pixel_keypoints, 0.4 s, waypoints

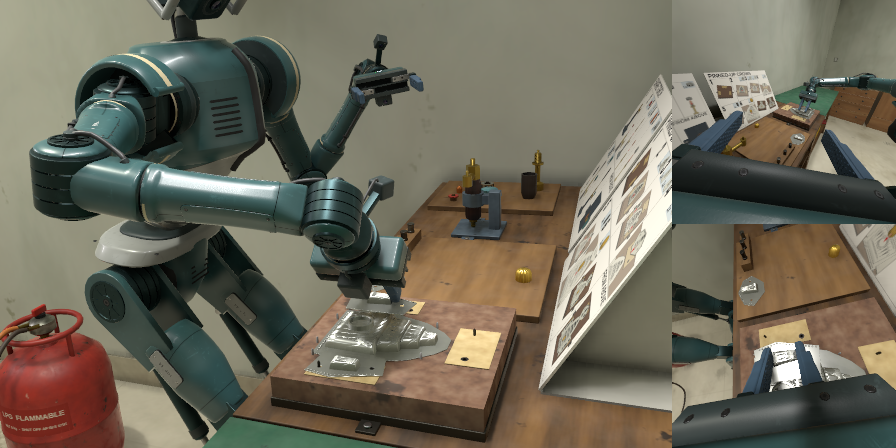R 59 89 895, 30 48 82, 93 6 -37, 31. L 110 -267 1349, 14 36 -92, -97 22 -6, 110. Base. Camera 448, -7 -95 -31

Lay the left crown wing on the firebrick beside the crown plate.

R519537508537596500551598513 B500500500
